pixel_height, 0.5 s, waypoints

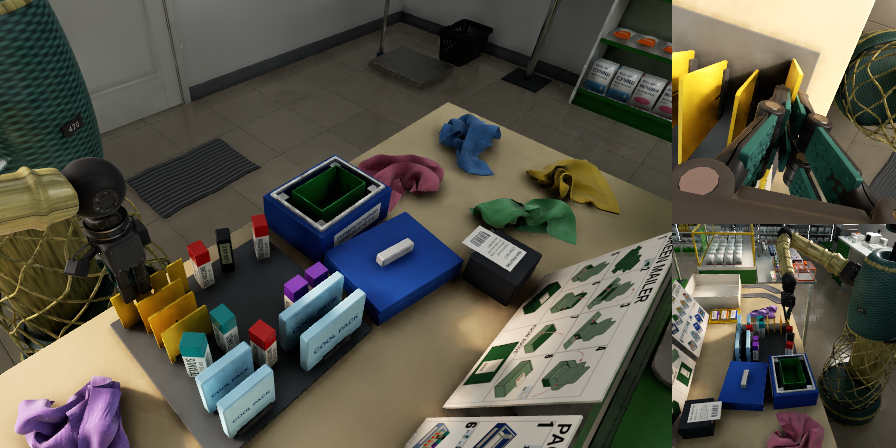R -323 659 497, 0 100 0, -71 0 70, 3. Base. Camera 756, 4 69 72, 100 -6 0

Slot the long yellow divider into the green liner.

R122239213500500500498 B500500500
